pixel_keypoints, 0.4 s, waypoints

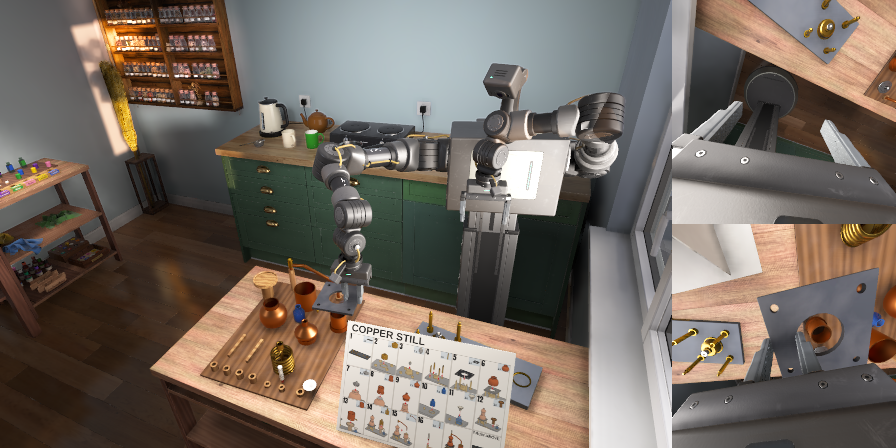R 51 222 1321, 7 86 51, -95 -10 31, 32. L 446 -17 1334, 7 86 51, -96 -7 25, 110. Base. Camera 1079, -7 -86 -51

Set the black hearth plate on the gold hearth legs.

R566574489569624493563621487 L649437500 B500500500
